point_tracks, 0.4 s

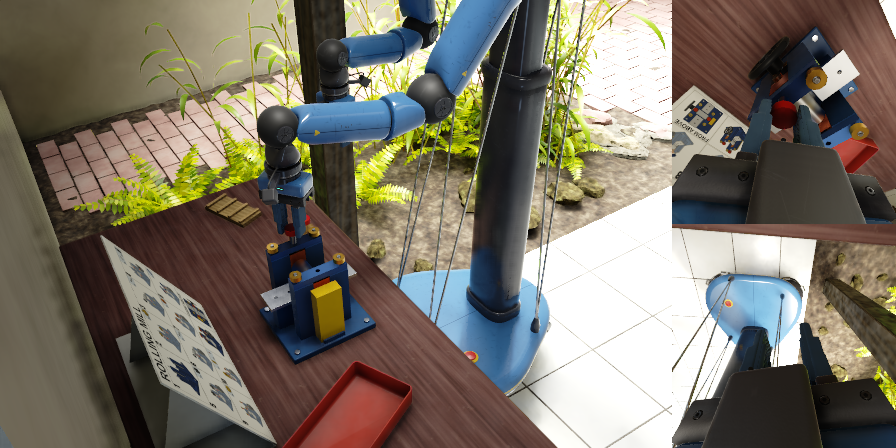R 7 -218 1686, 7 80 60, -69 -39 61, 35. L -88 7 1305, 7 81 59, 92 18 -36, 28. Base. Camera 1778, -7 -80 -60
0: (334.3, 94.4, 1.614)
1: (345.3, 140.8, 1.669)
2: (330.4, 134.2, 1.702)
10: (283.5, 175.0, 1.235)
11: (301.3, 228.9, 1.297)
12: (279.6, 224.4, 1.314)
base: (0.000, 0.000, 0.000)

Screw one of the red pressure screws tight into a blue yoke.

0: (334.3, 94.4, 1.614)
1: (345.2, 140.8, 1.669)
2: (330.4, 134.1, 1.702)
10: (283.5, 175.1, 1.235)
11: (304.1, 230.5, 1.292)
12: (277.0, 223.0, 1.319)
